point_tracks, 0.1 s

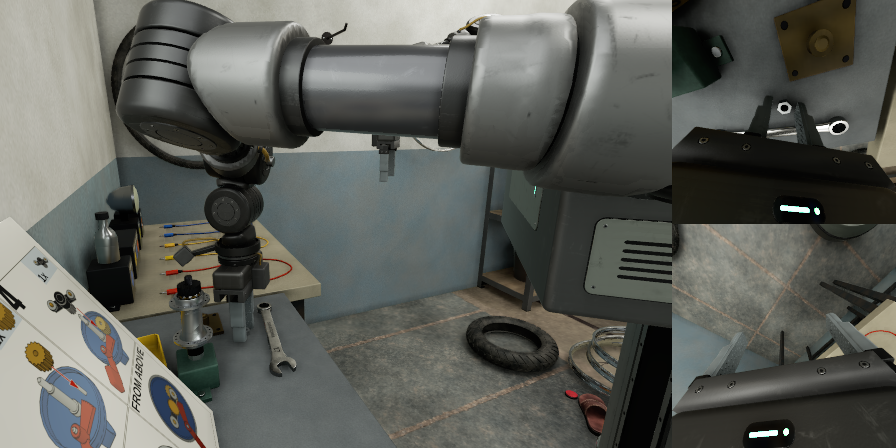R 144 -139 1044, 0 97 26, -29 25 -92, 110. L -155 174 627, 0 97 25, 7 -25 96, 32. Camera 1146, 1 -97 -26
0: (388.3, 129.4, 1.013)
1: (390.1, 170.8, 1.104)
2: (382.4, 176.6, 0.984)
10: (238.1, 259.2, 0.597)
11: (247.4, 318.8, 0.652)
12: (237.8, 334.8, 0.602)

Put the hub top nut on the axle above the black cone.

0: (388.4, 129.4, 1.013)
1: (390.2, 170.8, 1.104)
2: (382.5, 176.6, 0.984)
10: (238.1, 259.2, 0.596)
11: (244.6, 323.5, 0.636)
12: (240.9, 329.6, 0.617)
